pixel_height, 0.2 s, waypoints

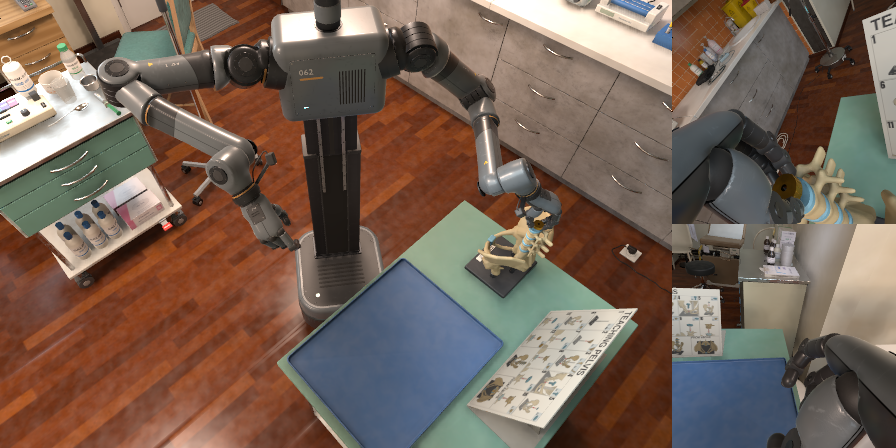R -136 915 605, 43 89 17, 26 6 -96, 28, tips 17 16 108, 27 77 109, 6 43 74, -13 40 67. L 534 1093 744, 3 100 1, -100 3 4, 19, tips 17 -30 123, 25 -66 125, 6 -64 124, -13 -42 57. Base. Camera 1389, -3 82 57, 100 3 0

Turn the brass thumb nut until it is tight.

R291234474500500500499t500500500i500500500m500500500r500500500 L537223296500520500485t503471487i499517495m500514493r500501500 B500500500
